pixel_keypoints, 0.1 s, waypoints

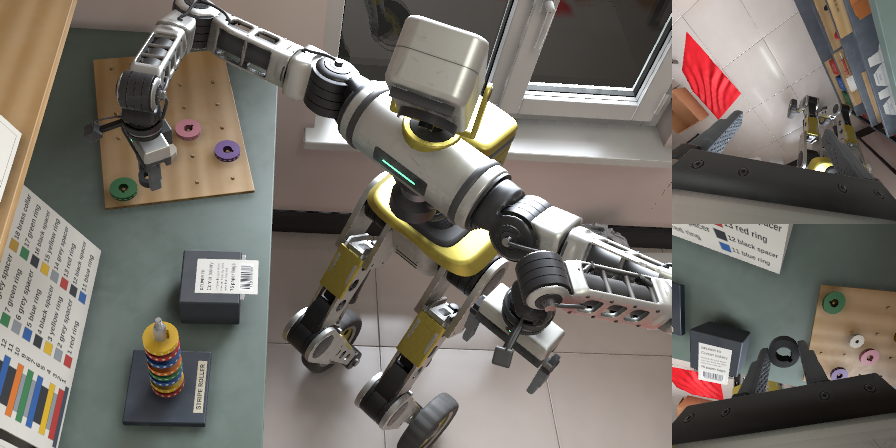R -341 -90 1469, -10 60 79, -52 -71 48, 39. L 247 200 1196, -9 61 78, -72 -59 37, 110. Base. Camera 1323, 9 -61 -78

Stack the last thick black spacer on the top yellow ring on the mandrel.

R310400449317475457316462446 L685636500 B500500500
